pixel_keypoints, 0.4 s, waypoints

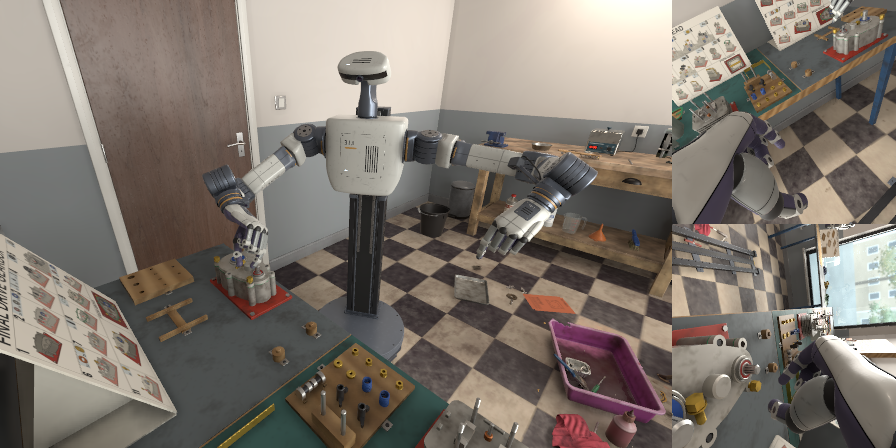R -216 92 766, -13 97 -19, 97 8 -24, 10, tips 15 29 124, 15 65 125, 6 44 74, -10 41 66, -21 39 59. L 360 59 740, -19 76 62, 81 -23 54, 41, tips 15 -8 124, 15 -85 126, 7 -44 74, -10 -40 66, -22 -39 60. Base. Camera 1379, 1 -91 -41

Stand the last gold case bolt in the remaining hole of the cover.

R430487485417558483431560484t500501500i500499500m500499499r500500500l501500500 L680474499660530502644541497t500500500i500500500m500500500r500500500l500500500 B509515456
